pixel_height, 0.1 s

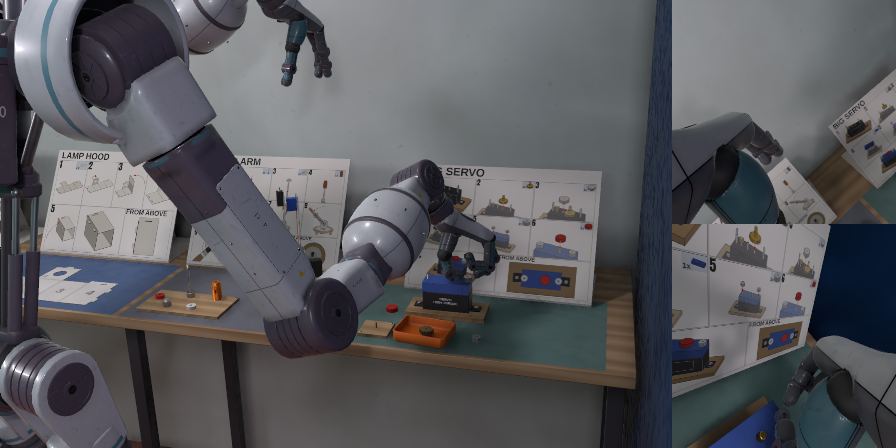R 252 622 1503, -1 100 -3, 99 1 15, 8, tips 24 38 133, 26 79 136, 9 54 90. L -73 191 1643, 0 100 0, -52 0 -85, 119, tips 21 14 152, 30 -130 154, 6 -130 154. Base. Camera 704, -1 31 95, 100 5 0

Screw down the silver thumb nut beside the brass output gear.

R469278082503442502501t500500500i500501500m500500502 L305073513 B500500500
